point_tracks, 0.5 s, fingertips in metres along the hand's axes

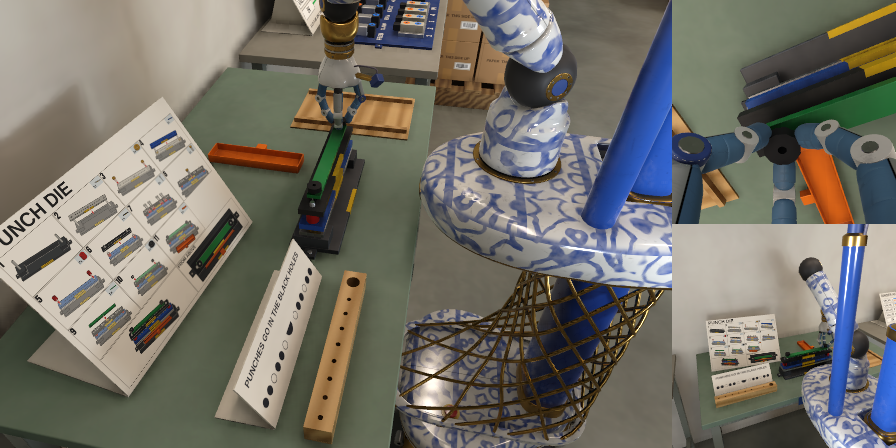R 8 -229 1124, 1 75 66, -90 30 -33, 21, tips 0 -19 145, 15 9 145, -15 9 145. Base. Camera 1530, 0 -75 -66
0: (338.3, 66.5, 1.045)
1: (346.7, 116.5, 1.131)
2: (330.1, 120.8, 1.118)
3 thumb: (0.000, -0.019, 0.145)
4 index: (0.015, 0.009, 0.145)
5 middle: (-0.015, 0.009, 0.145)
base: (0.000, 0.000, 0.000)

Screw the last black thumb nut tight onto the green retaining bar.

0: (337.3, 66.4, 1.044)
1: (342.3, 120.3, 1.118)
2: (332.9, 116.8, 1.129)
3 thumb: (0.000, -0.002, 0.136)
4 index: (-0.005, -0.003, 0.132)
5 middle: (0.006, -0.005, 0.131)
